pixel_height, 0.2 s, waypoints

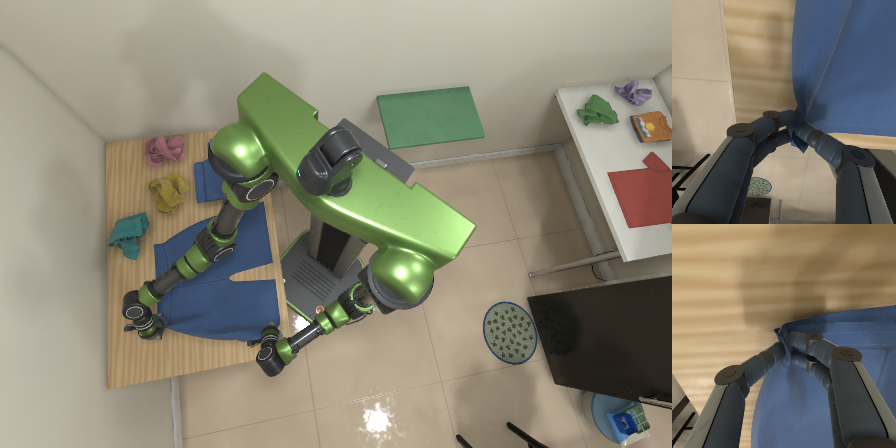R -546 1482 11, 1 100 0, -18 0 98, 0, tips 0 -5 145, 12 12 146, -12 13 146. L -115 1470 -27, 0 100 0, -16 0 99, 0, tips 0 19 143, 12 5 144, -12 4 143. Base. Camera 1524, 8 95 29, 100 -9 0

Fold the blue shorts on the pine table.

R160325051500500501499t500531478i500476488m500475488 L272335072500501500500t500475488i500519488m500516490 B499500500
